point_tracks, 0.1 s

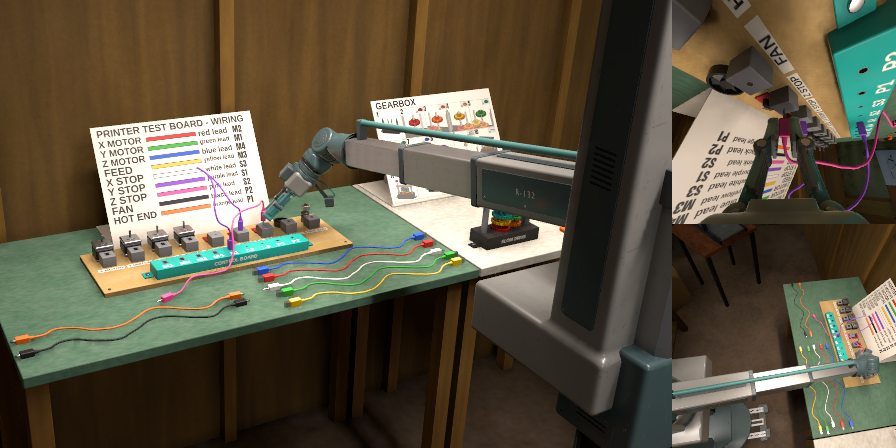R -163 -30 2106, -66 69 30, 1 40 -91, 13. Base. Camera 1691, 4 -92 -40
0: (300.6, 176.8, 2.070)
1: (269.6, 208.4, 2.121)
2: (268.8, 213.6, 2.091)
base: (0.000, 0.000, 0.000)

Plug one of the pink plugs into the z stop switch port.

0: (301.4, 176.7, 2.070)
1: (270.4, 209.5, 2.115)
2: (270.0, 212.7, 2.096)
